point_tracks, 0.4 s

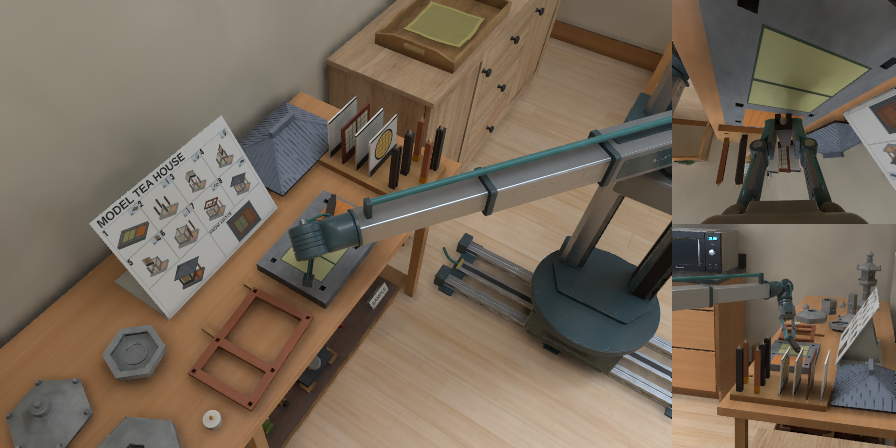R -33 38 1369, 11 1 99, -98 -14 11, 19. Base. Camera 1182, 0 -63 -78
0: (314.6, 239.4, 1.250)
1: (329.5, 239.6, 1.367)
2: (313.7, 237.4, 1.371)
base: (0.000, 0.000, 0.000)

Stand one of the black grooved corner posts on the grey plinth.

0: (315.9, 207.7, 1.220)
1: (324.1, 224.9, 1.333)
2: (315.9, 223.0, 1.335)
